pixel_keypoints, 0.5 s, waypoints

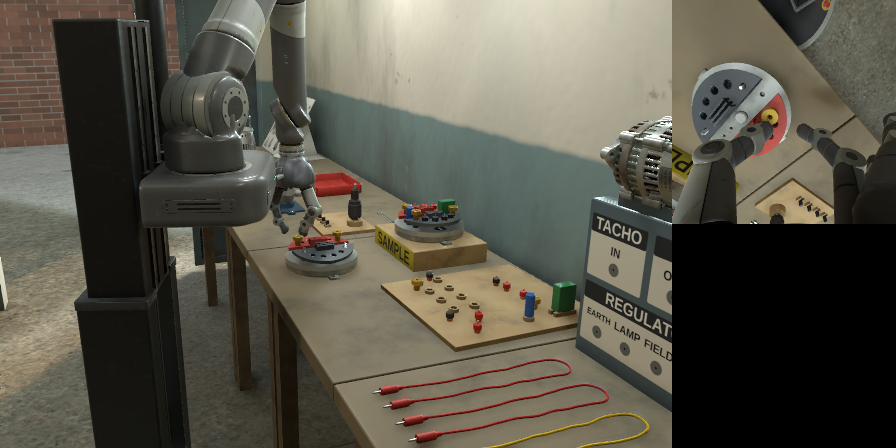R -103 5 1575, 1 96 30, -87 -14 47, 31, tips 0 -27 175, 30 124 157, 0 28 178, -30 125 156. Base. Camera 1353, -1 -96 -29

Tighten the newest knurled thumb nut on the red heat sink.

R459441488467514490454511485t500504499i500496504m500490497r500496504 B500500500
